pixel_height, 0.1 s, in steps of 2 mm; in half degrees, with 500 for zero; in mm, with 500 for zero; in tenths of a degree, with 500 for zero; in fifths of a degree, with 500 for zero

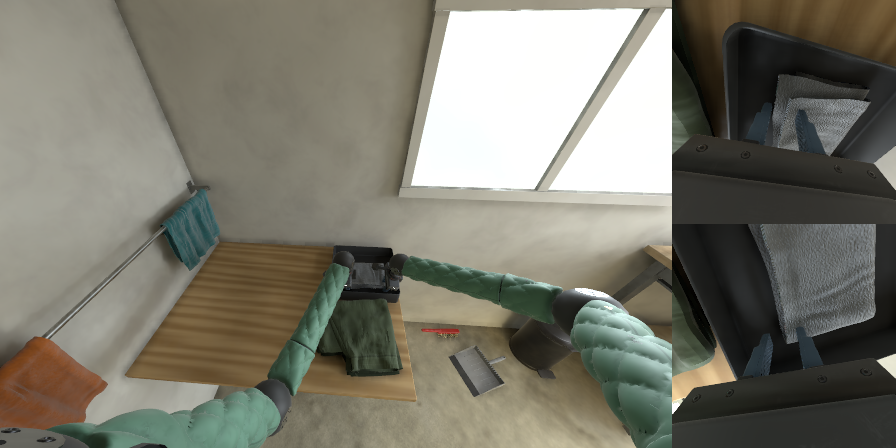R 229 875 659, -12 96 25, 6 -24 97, 34. L 53 876 670, 12 97 23, 6 -24 97, 34. Base. Head 9 37. Camera 1704, 0 61 79, 100 0 0

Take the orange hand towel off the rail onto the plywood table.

R385281429507500499503 L347280429508500499503 B500500500
